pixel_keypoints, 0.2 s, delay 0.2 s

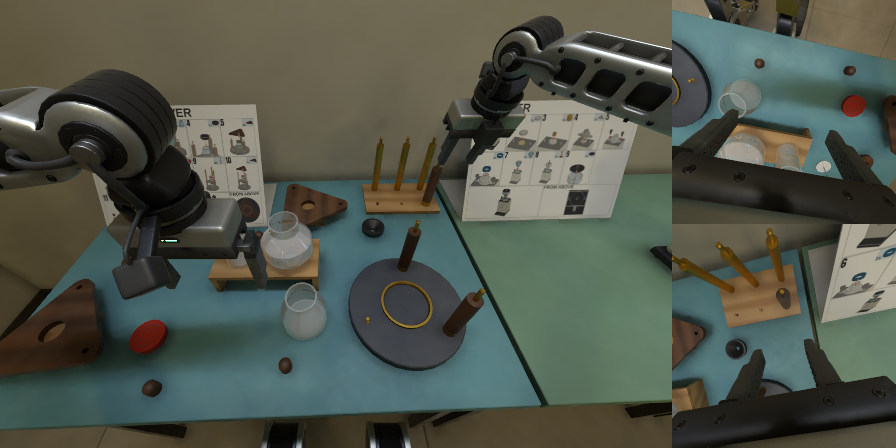R 253 -139 522, -2 47 88, 100 -3 4, 50. L -160 72 335, 0 69 72, -100 0 0, 110. Base. Head 0 46. Camera 495, 0 -69 -72

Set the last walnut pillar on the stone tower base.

R639320658595388616618378646 L339482501332579500428579500 B500500500 E500500
